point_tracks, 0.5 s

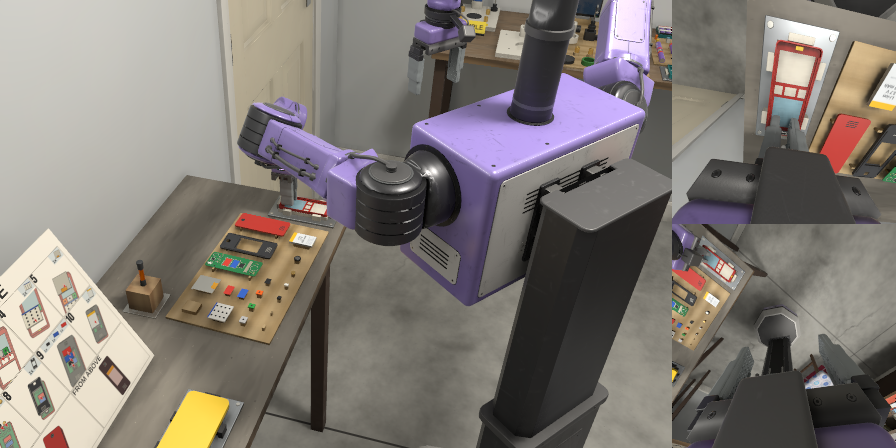R 199 -289 1386, -3 80 61, 82 -33 47, 94. L -110 -63 1607, -2 80 61, -27 58 -77, 13. Base. Camera 962, 3 -80 -61
0: (440.3, 22.1, 1.314)
1: (411.7, 86.5, 1.360)
2: (454.1, 73.4, 1.413)
10: (286.9, 152.2, 1.534)
11: (285.7, 200.1, 1.594)
12: (290.4, 192.3, 1.620)
base: (0.000, 0.000, 0.000)

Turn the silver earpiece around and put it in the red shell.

0: (440.4, 22.1, 1.314)
1: (411.8, 86.5, 1.360)
2: (454.1, 73.4, 1.413)
10: (287.2, 154.1, 1.536)
11: (284.7, 203.5, 1.591)
12: (291.3, 192.1, 1.628)
